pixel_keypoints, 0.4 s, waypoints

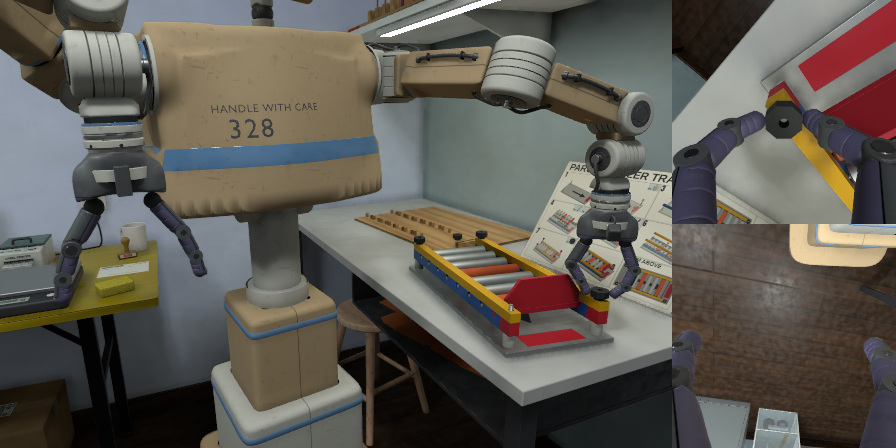R -234 63 533, 3 97 25, 87 -15 47, 126, tips 0 -74 146, 0 74 147. L 477 117 825, 3 97 23, -93 -5 35, 29, tips 0 23 145, 0 -23 146. Base. Camera 428, -3 -97 -24

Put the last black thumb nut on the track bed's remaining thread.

R285426501228598501363561501i500500500 L764472501741567499774570504t500502500i500497500 B500500500
